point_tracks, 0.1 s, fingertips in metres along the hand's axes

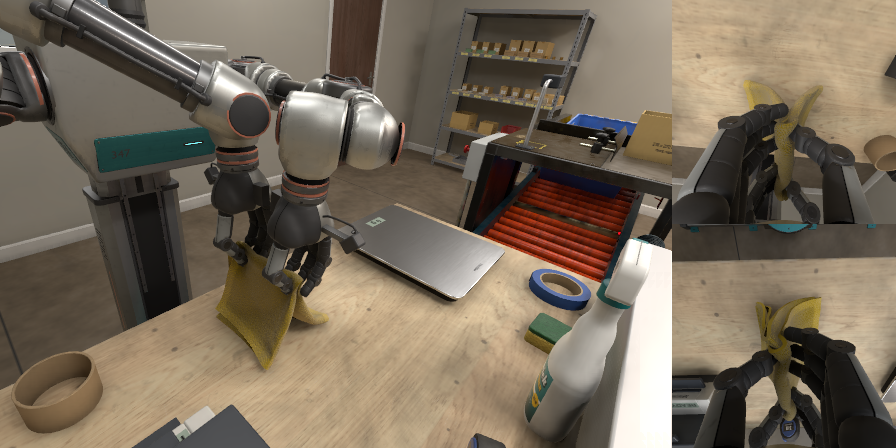R -147 49 572, -2 91 42, 62 -32 71, 7, tips 0 -11 145, 23 9 145, 0 13 147, -23 9 146. L -65 86 518, -16 84 52, -63 32 -71, 7, tips 0 11 144, 23 -5 145, 0 -14 146, -23 -8 146. Camera 445, 8 -88 -46
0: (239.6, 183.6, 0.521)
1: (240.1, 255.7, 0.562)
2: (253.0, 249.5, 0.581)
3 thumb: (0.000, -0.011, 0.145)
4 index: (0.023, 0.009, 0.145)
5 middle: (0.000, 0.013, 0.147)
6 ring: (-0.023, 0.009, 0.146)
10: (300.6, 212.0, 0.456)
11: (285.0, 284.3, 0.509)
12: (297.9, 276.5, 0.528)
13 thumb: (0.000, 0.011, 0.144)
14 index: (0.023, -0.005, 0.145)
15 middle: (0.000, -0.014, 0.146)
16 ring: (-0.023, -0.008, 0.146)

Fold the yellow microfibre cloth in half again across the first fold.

0: (221.7, 171.1, 0.489)
1: (225.1, 247.7, 0.532)
2: (235.8, 243.1, 0.547)
3 thumb: (0.000, 0.001, 0.139)
4 index: (0.023, 0.008, 0.145)
5 middle: (0.000, 0.004, 0.144)
6 ring: (-0.023, 0.003, 0.144)
10: (284.3, 199.0, 0.422)
11: (271.7, 277.0, 0.477)
12: (282.3, 271.0, 0.491)
13 thumb: (0.000, -0.001, 0.138)
14 index: (0.023, -0.002, 0.144)
15 middle: (0.000, -0.006, 0.143)
16 ring: (-0.023, -0.002, 0.144)
